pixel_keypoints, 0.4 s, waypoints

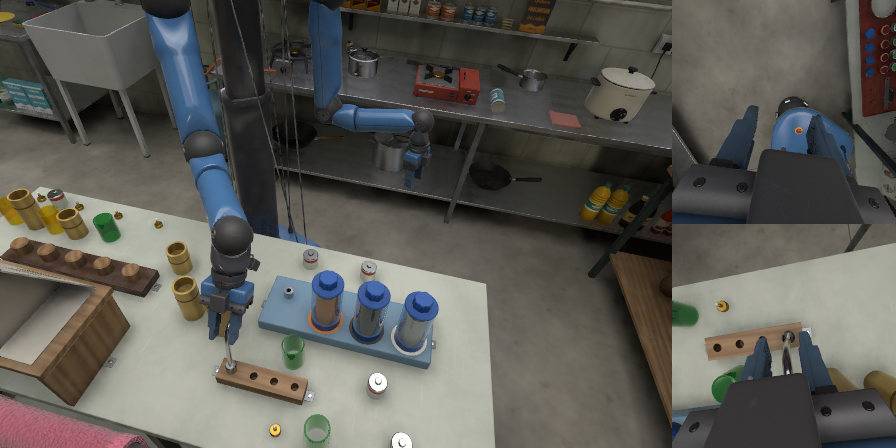R -235 231 803, -16 94 30, -97 -20 12, 33. L 276 -159 1364, 1 75 66, -62 53 -58, 56. Base. Camera 925, 6 -71 -70

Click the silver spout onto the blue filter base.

R395610543402687541379678541 L580389500 B500500500
